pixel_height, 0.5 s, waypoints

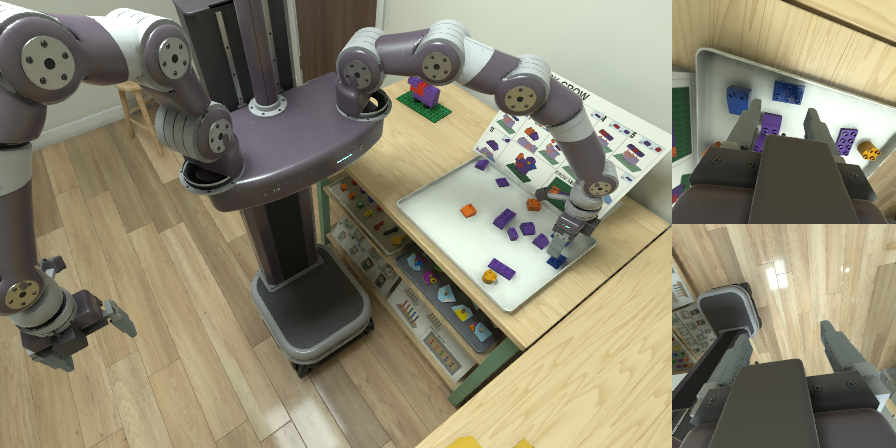R -418 630 219, 0 100 0, -83 0 -55, 94. L 561 806 532, 8 99 -9, -76 0 -65, 60. Base. Camera 866, -1 80 60, 100 2 0

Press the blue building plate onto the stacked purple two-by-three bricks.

R098343236500500500500 L565250058499500499500 B500500500
